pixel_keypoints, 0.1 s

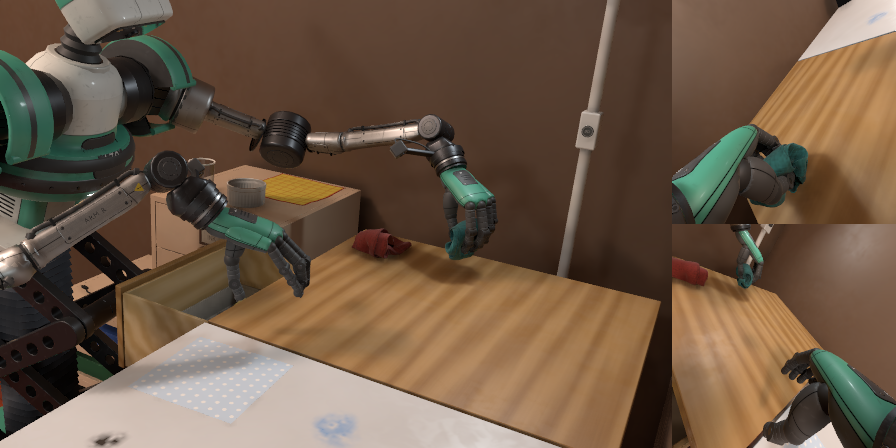R -97 92 1008, 15 93 34, 99 -15 -1, 70, tips 15 4 124, 21 89 125, 4 90 125, -12 90 121, -28 92 108. L 229 37 1267, 0 97 24, -51 -20 84, 8, tips 16 -38 123, 21 -62 125, 4 -61 125, -13 -57 122, -27 -59 109. Base. Camera 670, 7 -94 -33

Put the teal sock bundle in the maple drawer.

R417477500t500500500i500500500m500500500r500500500l500499500 L618423490612520486618523491t500491497i499506498m500502499r500500500l500500500 B500500500
